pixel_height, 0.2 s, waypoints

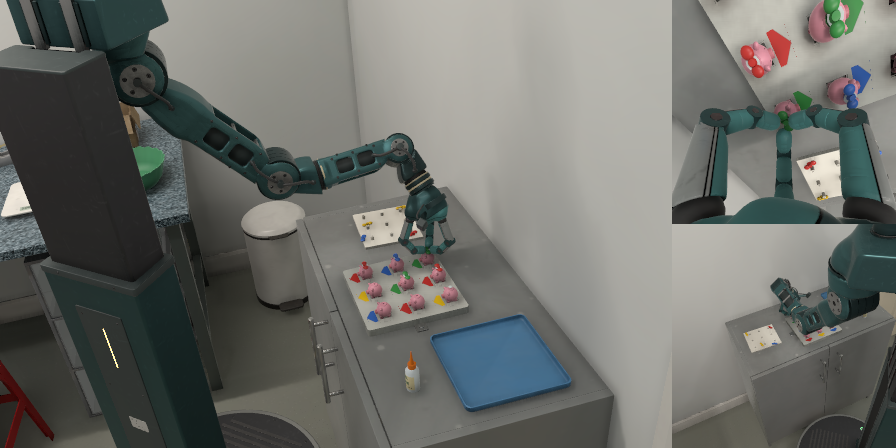R 112 900 1278, 0 100 -6, -75 4 66, 11, tips 0 -14 136, 13 8 137, -11 6 136. Base. Camera 943, -6 53 84, 99 11 0

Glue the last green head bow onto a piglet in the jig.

R427251043500500500498t500500499i499499498m499500500 B500500500
